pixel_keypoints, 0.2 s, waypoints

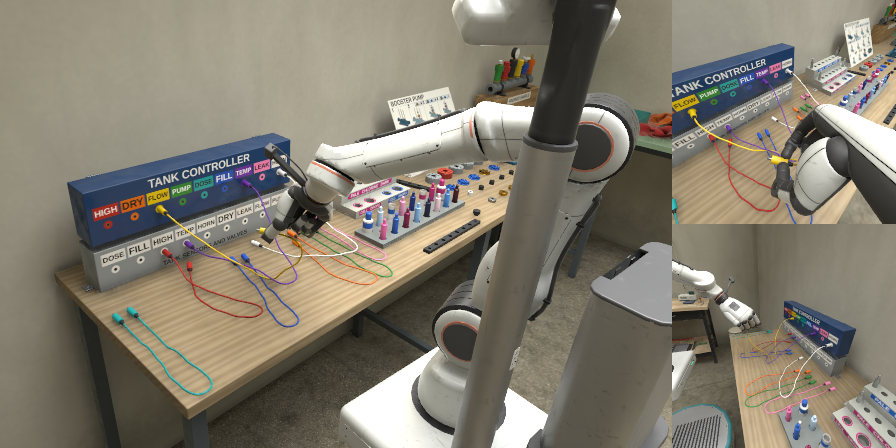R -147 26 1132, -60 70 39, 20 -34 92, 0, tips 25 52 154, 26 80 156, 9 64 89, -15 61 79, -31 59 72. Base. Camera 746, 6 -88 -46

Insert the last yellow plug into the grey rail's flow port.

R486450527453509529457505529t501511495i502490495m500499500r500501500l501500500 B500500500
